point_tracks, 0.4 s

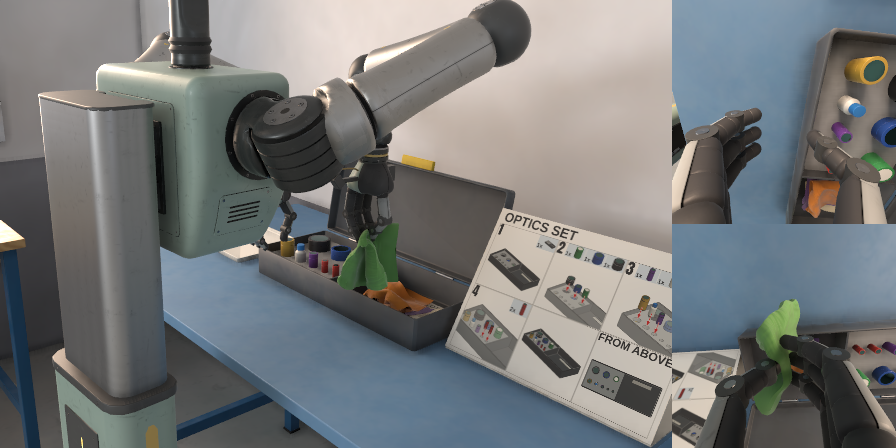R 66 19 1367, -3 96 29, -66 -24 72, 0, tips 0 -6 143, 23 5 145, 0 12 147, -23 5 145. L -148 31 1590, -2 96 29, 75 -18 64, 52, tips 0 36 145, 23 -34 147, 0 -34 147, -23 -34 147. Base. Camera 647, 2 -95 -30
0: (371.0, 173.0, 1.332)
1: (372.0, 233.8, 1.360)
2: (365.0, 231.3, 1.374)
3: (0.000, -0.006, 0.143)
4: (0.023, 0.005, 0.145)
5: (0.000, 0.012, 0.147)
6: (-0.023, 0.005, 0.145)
10: (270.2, 185.7, 1.554)
11: (282.8, 233.7, 1.613)
12: (257.6, 239.7, 1.567)
13: (0.000, 0.036, 0.145)
14: (0.023, -0.034, 0.147)
15: (0.000, -0.034, 0.147)
16: (-0.023, -0.034, 0.147)
base: (0.000, 0.000, 0.000)

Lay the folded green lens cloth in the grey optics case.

0: (371.8, 173.2, 1.330)
1: (372.6, 234.1, 1.358)
2: (365.6, 231.5, 1.373)
3: (0.000, 0.000, 0.140)
4: (0.023, 0.004, 0.145)
5: (0.000, 0.004, 0.144)
6: (-0.023, 0.005, 0.144)
10: (270.7, 185.7, 1.552)
11: (283.3, 233.6, 1.611)
12: (257.9, 239.7, 1.565)
16: (-0.023, -0.033, 0.147)
base: (0.012, 0.029, 0.000)
